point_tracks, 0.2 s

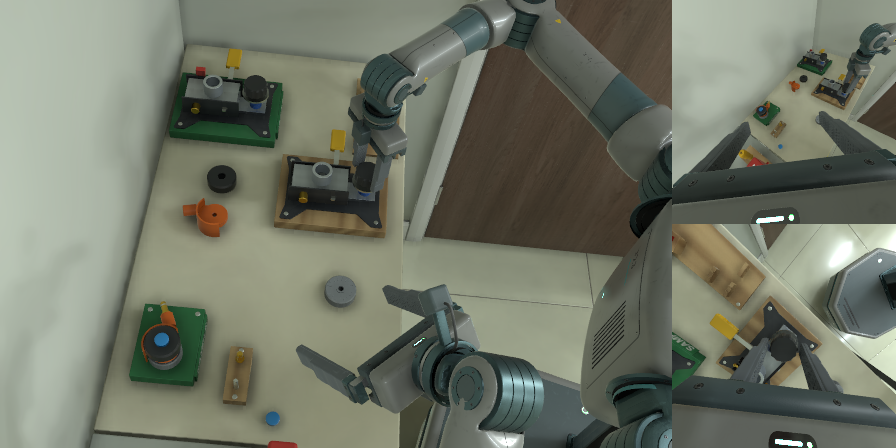R 63 -101 1488, -9 54 84, 49 75 -43, 58. L 19 126 943, -52 -13 85, 78 -49 40, 128. Base. Camera 2049, 8 -54 -84
0: (375.0, 132.5, 1.387)
1: (356.8, 157.3, 1.505)
2: (377.4, 186.3, 1.471)
10: (407.9, 351.2, 0.841)
11: (394.6, 293.1, 0.972)
12: (302.9, 357.7, 0.913)
base: (0.000, 0.000, 0.000)

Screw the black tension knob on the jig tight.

0: (375.2, 132.3, 1.387)
1: (361.8, 163.8, 1.497)
2: (372.5, 179.0, 1.479)
10: (407.9, 351.3, 0.841)
11: (394.5, 293.2, 0.972)
12: (302.8, 357.7, 0.913)
